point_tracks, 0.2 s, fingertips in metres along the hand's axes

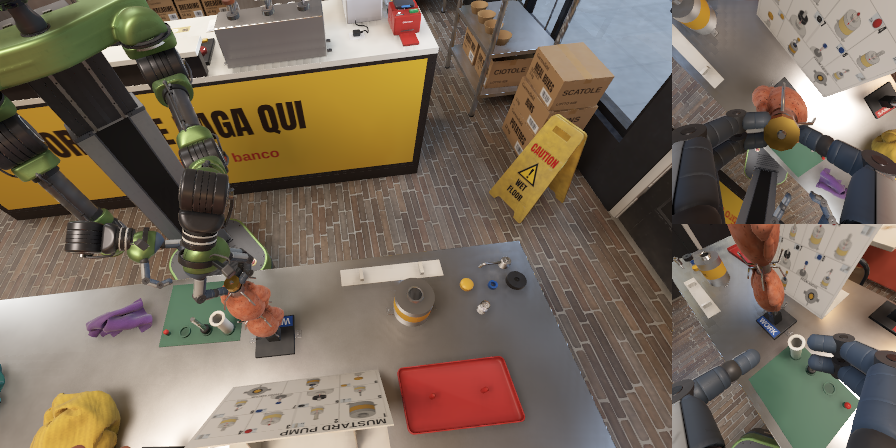R -413 135 881, 70 68 21, -56 71 -43, 46, tips 0 -32 130, 12 31 130, -12 31 130. L -219 135 712, 25 65 72, -65 66 -37, 23, tips 0 20 128, 12 -21 130, -12 -21 130. Base. Camera 1830, -8 -56 -82
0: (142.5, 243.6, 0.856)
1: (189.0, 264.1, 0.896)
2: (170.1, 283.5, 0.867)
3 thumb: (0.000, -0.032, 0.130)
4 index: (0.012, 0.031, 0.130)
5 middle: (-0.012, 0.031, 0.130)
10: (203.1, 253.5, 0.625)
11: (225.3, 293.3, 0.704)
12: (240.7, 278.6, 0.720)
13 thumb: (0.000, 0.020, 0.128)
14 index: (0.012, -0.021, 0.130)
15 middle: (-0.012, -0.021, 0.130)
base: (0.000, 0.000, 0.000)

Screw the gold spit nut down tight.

0: (142.5, 243.7, 0.856)
1: (189.0, 264.2, 0.896)
2: (170.1, 283.5, 0.867)
3 thumb: (0.000, -0.033, 0.130)
4 index: (0.012, 0.030, 0.130)
10: (208.2, 249.3, 0.627)
11: (225.5, 288.3, 0.708)
12: (238.3, 283.1, 0.712)
13 thumb: (0.000, 0.012, 0.124)
14 index: (0.012, -0.014, 0.128)
15 middle: (-0.012, -0.013, 0.127)
